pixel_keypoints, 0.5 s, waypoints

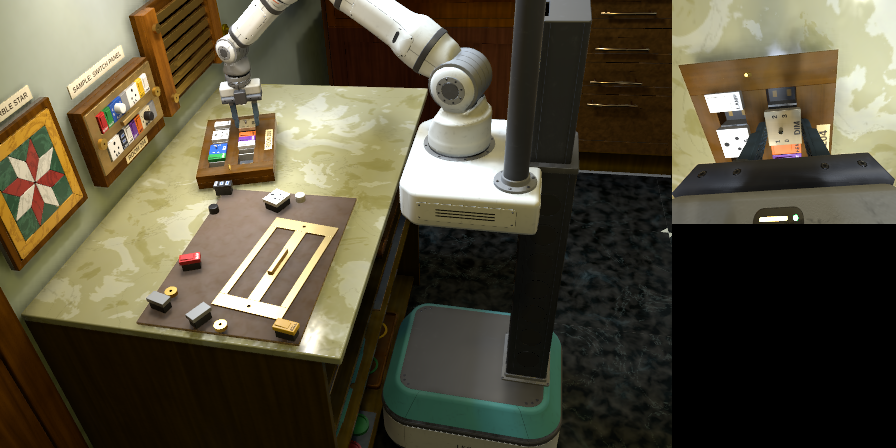R -255 -293 1868, 9 79 61, 99 -11 -1, 46. Base. Camera 940, -9 -79 -60

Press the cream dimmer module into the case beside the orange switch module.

R405301508402359508422356508 B500500500
